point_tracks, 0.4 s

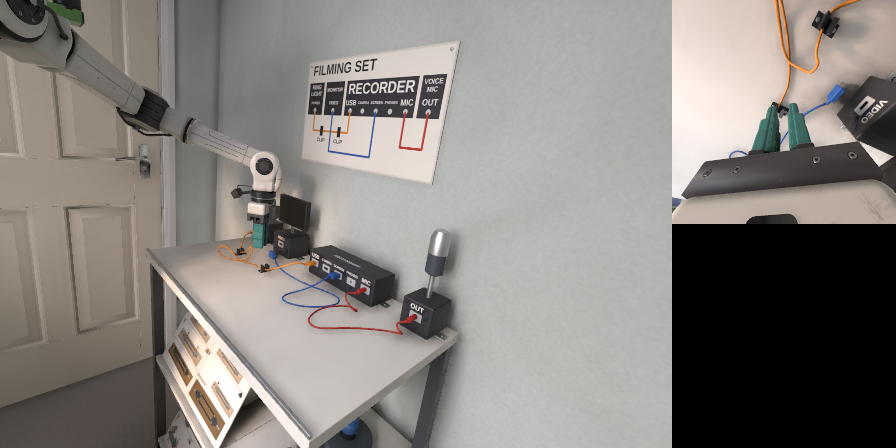R -221 54 913, -12 96 25, 15 -23 96, 17. Base. Camera 383, 12 -96 -25
0: (261.8, 201.2, 0.883)
1: (256.7, 243.3, 0.895)
2: (261.5, 239.8, 0.931)
base: (0.000, 0.000, 0.000)

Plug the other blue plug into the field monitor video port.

0: (270.6, 203.6, 0.880)
1: (259.5, 243.2, 0.905)
2: (267.0, 239.7, 0.938)
